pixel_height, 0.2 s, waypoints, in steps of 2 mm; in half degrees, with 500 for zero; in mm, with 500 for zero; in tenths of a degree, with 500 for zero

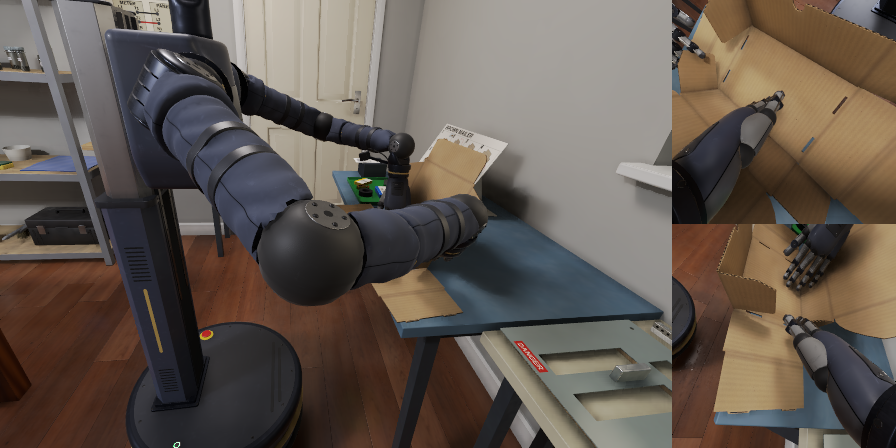R 211 398 535, -1 100 -9, 14 9 99, 29, tips 56 104 74, 30 145 95, -2 150 105, -18 145 97, -40 123 85. L 183 395 875, 5 87 49, 5 -49 87, 26, tips 55 -104 74, 27 -141 100, 9 -148 107, -18 -145 97, -40 -123 85. Base. Camera 1182, 3 44 90, 100 -6 0

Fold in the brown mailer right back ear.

R412276394498510501501i496499502m509502497r500499500l500500500 L385220387510499502498t499500500i500497496m493502502r500500500l500500500 B500500500
